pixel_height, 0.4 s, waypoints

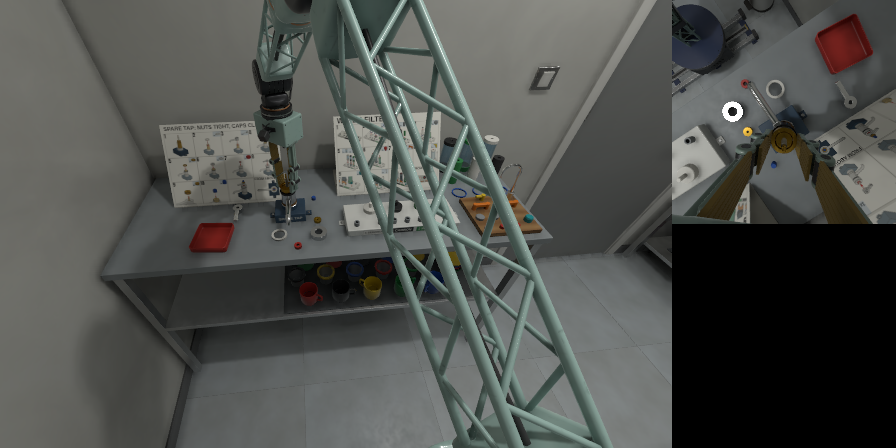R -168 589 822, 0 100 0, -82 0 57, 47. Camera 737, 0 69 72, 100 0 0

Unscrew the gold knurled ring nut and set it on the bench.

R286181150500425500490
